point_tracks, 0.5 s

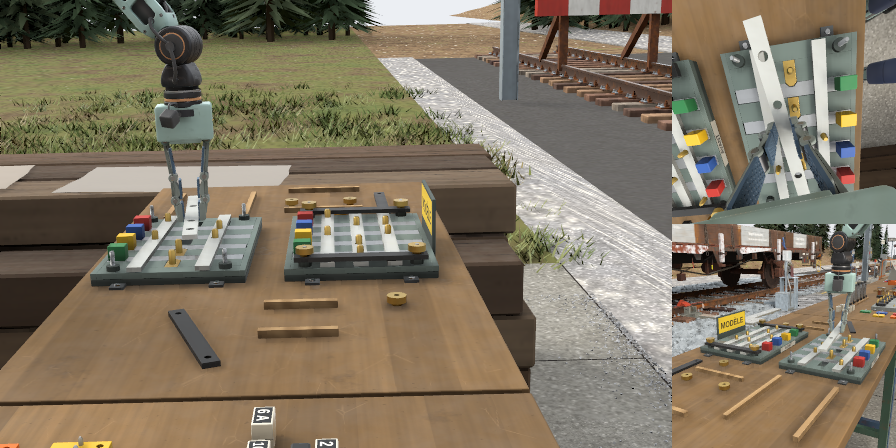R -254 -28 1592, 4 97 22, -99 7 -12, 23. Base. Camera 439, -2 -97 -24
0: (185.0, 139.1, 1.566)
1: (202.7, 206.5, 1.595)
2: (177.6, 208.0, 1.590)
base: (0.000, 0.000, 0.000)

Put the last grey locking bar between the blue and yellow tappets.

0: (178.4, 146.3, 1.591)
1: (192.8, 212.9, 1.619)
2: (173.7, 213.6, 1.618)
